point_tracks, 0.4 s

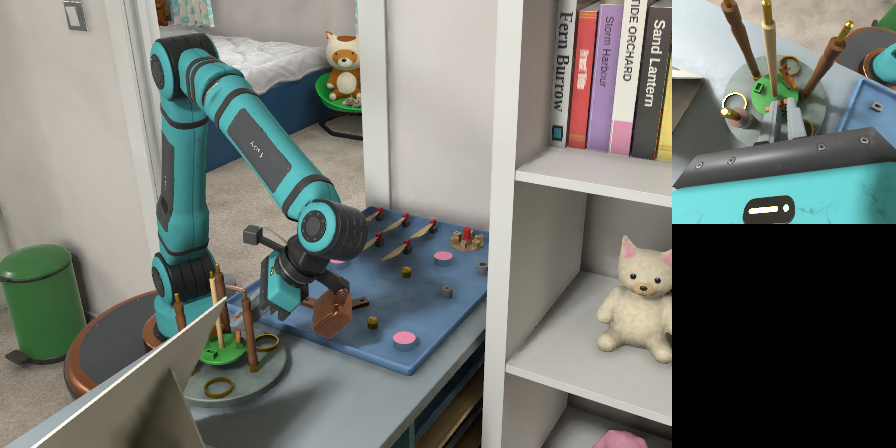R -149 153 1178, -65 64 41, -5 -58 81, 10. Camera 1494, -6 -91 -42
0: (288.9, 272.0, 1.128)
1: (242.4, 323.8, 1.166)
2: (243.3, 311.1, 1.190)

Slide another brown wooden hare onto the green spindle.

0: (289.6, 274.5, 1.130)
1: (242.9, 329.3, 1.161)
2: (244.2, 310.2, 1.198)
